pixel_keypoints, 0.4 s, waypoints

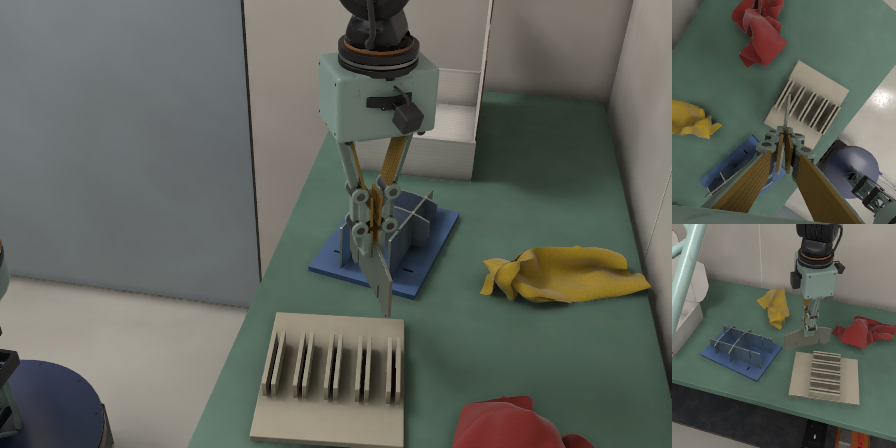R 45 17 957, -1 83 56, -96 16 -25, 3. Camera 743, 1 -82 -57

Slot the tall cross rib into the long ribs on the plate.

R540345577542456575532464571
